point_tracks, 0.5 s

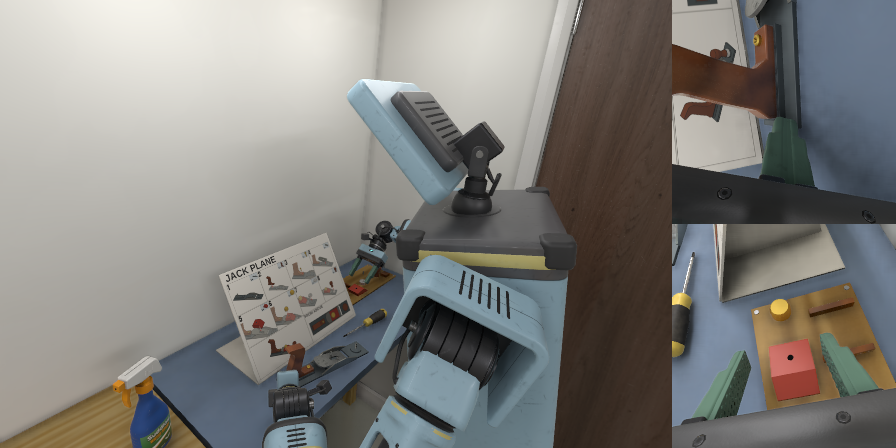R 90 201 1408, -52 82 -24, -74 -29 61, 66. L -128 423 945, -18 24 95, 6 97 -23, 0. Base. Camera 760, 6 -93 -36
0: (374.1, 249.4, 1.437)
1: (367.5, 279.9, 1.382)
2: (350.0, 271.4, 1.435)
10: (287.7, 397.7, 0.830)
11: (285.2, 392.0, 0.942)
12: (284.9, 383.6, 0.947)
base: (0.000, 0.000, 0.000)

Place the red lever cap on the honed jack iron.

0: (369.9, 258.4, 1.438)
1: (363.1, 289.3, 1.385)
2: (346.4, 280.8, 1.436)
10: (287.8, 398.4, 0.831)
11: (285.2, 392.9, 0.943)
12: (285.0, 384.5, 0.948)
